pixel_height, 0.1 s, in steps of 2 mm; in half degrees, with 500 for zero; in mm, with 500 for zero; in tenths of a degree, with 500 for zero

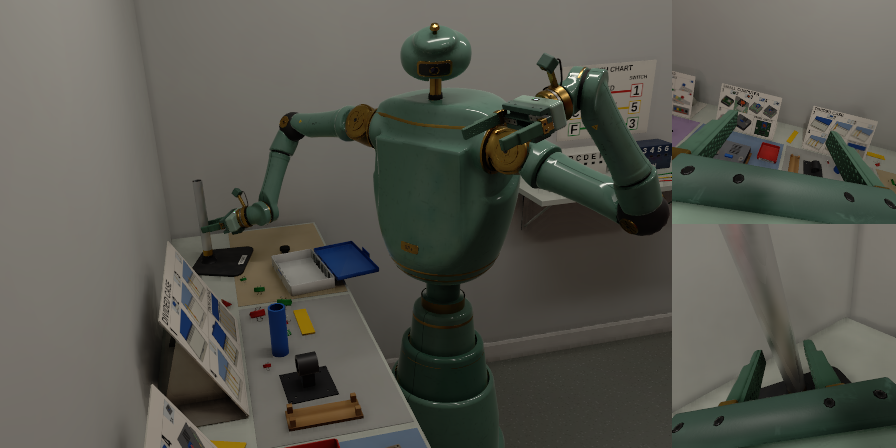R -455 723 1882, -94 27 20, 21 1 98, 48. L 248 255 1031, -90 29 -33, -33 5 94, 110. Base. Camera 1658, -2 36 93, 100 5 0

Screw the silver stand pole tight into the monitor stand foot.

R215224471501500498512 L487136702 B500500500
